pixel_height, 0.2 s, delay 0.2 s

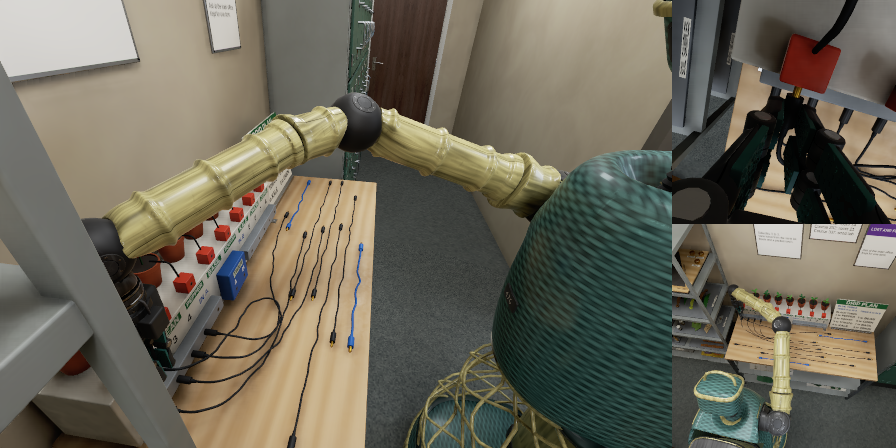R -282 474 289, 0 100 0, 13 0 99, 12. Base. Camera 652, 2 55 83, 100 -3 0

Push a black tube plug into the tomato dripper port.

R142362177500500501488 B500500500
